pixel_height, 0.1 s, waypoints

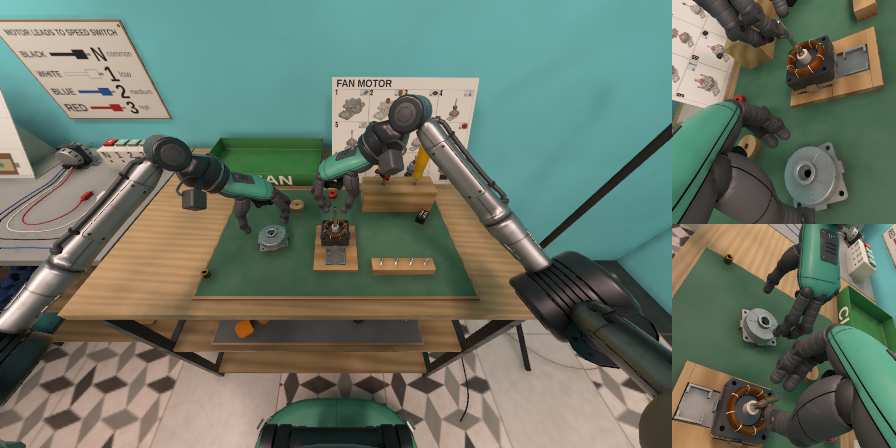R -2 325 348, -4 100 -1, -98 -3 21, 21, tips 15 29 124, 23 64 125, 6 65 125, -10 40 66, -21 39 59. L -161 375 349, -1 100 0, -89 -1 -46, 69, tips 15 -5 125, 24 -90 126, 6 -90 125, -10 -41 65, -21 -39 59. Base. Head 0 39. Camera 454, 0 74 68, 100 0 0

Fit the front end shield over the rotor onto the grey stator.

R339198150500500500501t500500500i500500500m500500500r500500499l500501499 L267224070501497500508t500505499i500496500m500497500r500501501l500500500 B501500500 E499500
